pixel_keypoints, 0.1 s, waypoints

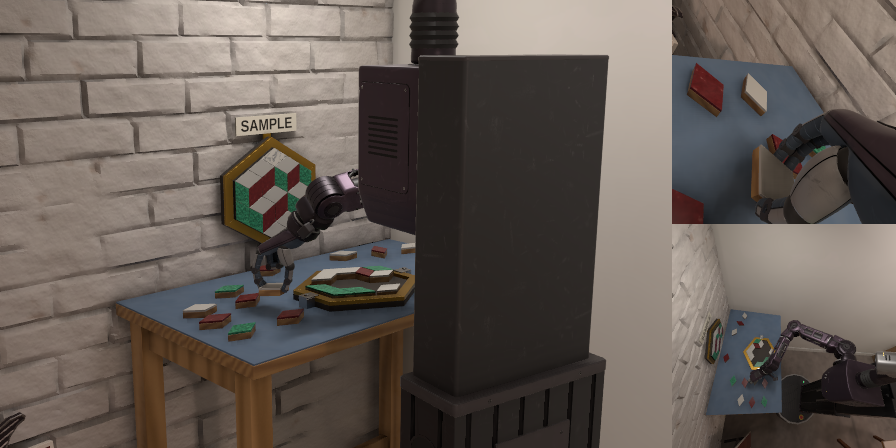R -119 115 1550, -4 97 22, -94 -11 33, 32, tips 13 16 105, 20 60 105, 5 60 105, -8 34 52, -18 33 48. Base. Camera 494, 0 -98 -21

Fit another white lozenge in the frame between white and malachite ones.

R466479531470571534452565530t501507499i500496499m500496499r500500498l501501498 B500500501
